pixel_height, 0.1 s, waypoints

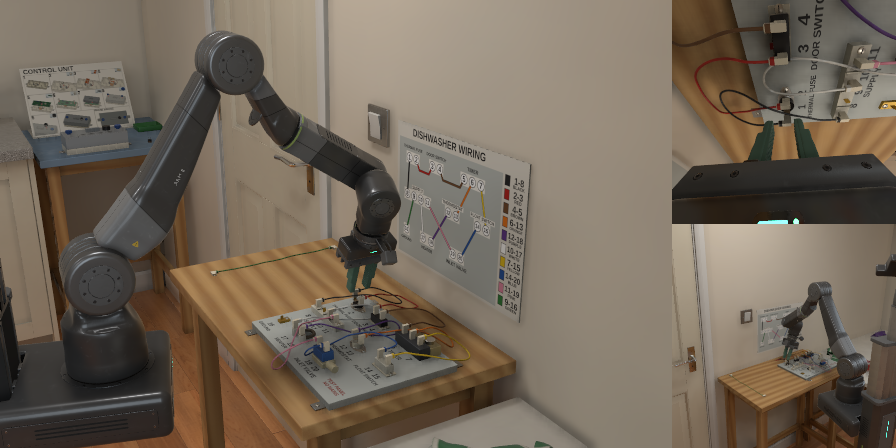R 38 657 1467, -16 94 31, -88 1 -47, 26. Base. Camera 723, 0 34 94, 100 1 0

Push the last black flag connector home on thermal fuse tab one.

R361280065466500482500 B500499500
